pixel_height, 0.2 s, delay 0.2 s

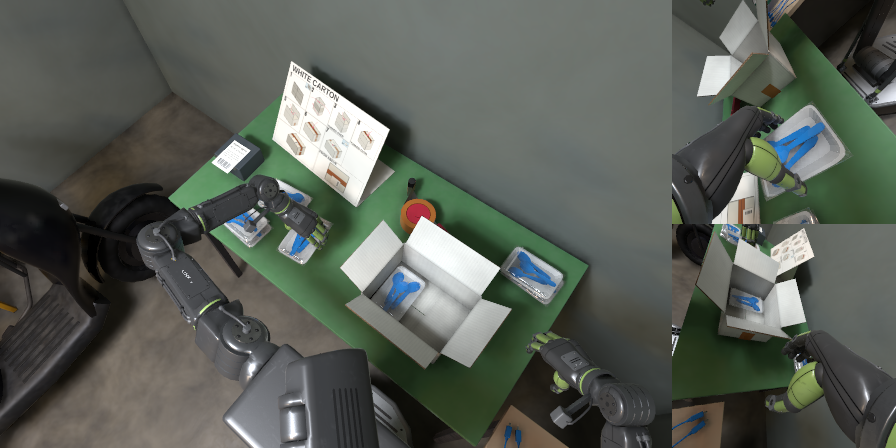R 378 1043 175, 0 100 1, -36 -1 93, 71, tips 15 4 124, 21 89 126, 4 90 125, -13 91 122, -28 92 108. L -175 1192 582, 1 99 14, -84 -7 54, 96, tips 15 11 124, 21 -106 124, 4 -104 125, -13 -104 122, -27 -95 107. Base. Camera 1311, -6 89 46, 100 7 0

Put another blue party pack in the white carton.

R542367269500500500501t500500500i500500500m500500500r500500500l500501499 L310231151500500500489t500492502i499506502m500501500r500500500l499497498 B500500500
